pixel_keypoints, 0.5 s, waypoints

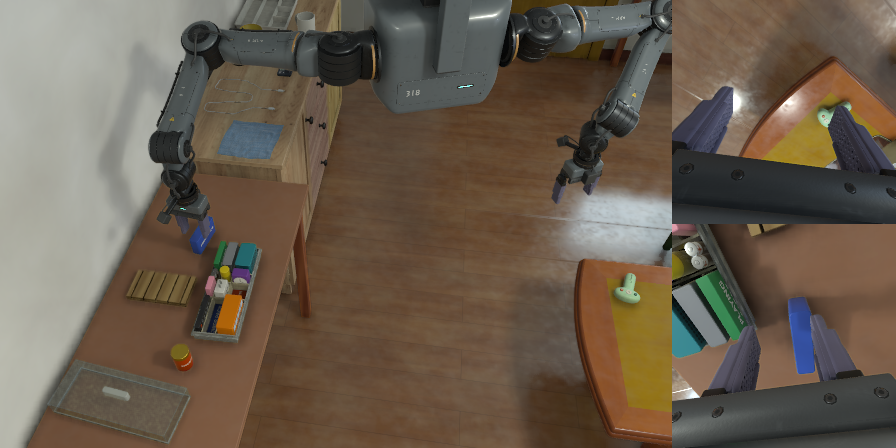R -376 15 1603, 2 67 74, -96 -19 20, 51. L 677 -87 1716, 2 67 74, 95 -25 20, 94. Base. Camera 1974, -2 -67 -74

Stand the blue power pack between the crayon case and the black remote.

R352454530373504528350495528 L745407500 B500500500
